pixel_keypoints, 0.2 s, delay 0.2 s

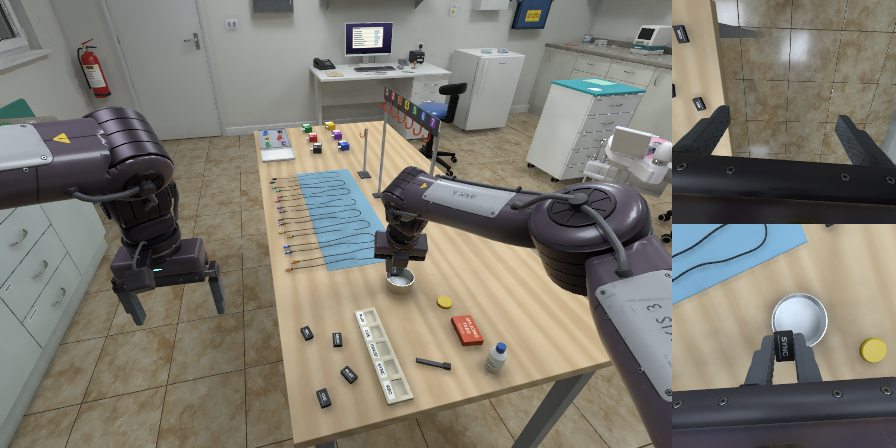R 143 105 817, 2 59 81, 100 5 -7, 19. L -244 135 528, 0 82 57, -98 10 -15, 110. Camera 636, 0 -82 -57

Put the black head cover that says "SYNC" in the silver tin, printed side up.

R573521524560561520569561523 L322537499301634500387617500
